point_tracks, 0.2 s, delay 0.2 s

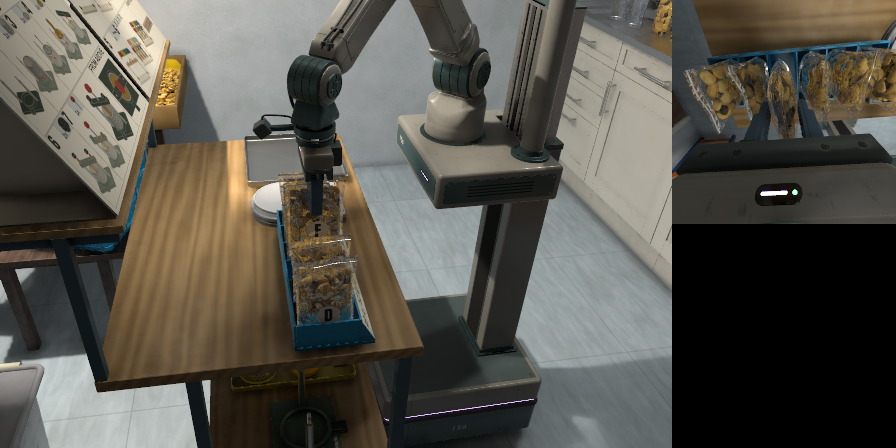R -38 -39 1041, -2 83 56, -16 -55 82, 35. Base. Camera 747, 1 -84 -55
0: (313.7, 139.7, 0.974)
1: (315.8, 209.1, 1.019)
2: (311.8, 193.1, 1.063)
base: (0.000, 0.000, 0.000)

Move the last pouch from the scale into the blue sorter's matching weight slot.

0: (313.7, 148.5, 0.984)
1: (315.5, 216.5, 1.029)
2: (311.8, 201.3, 1.071)
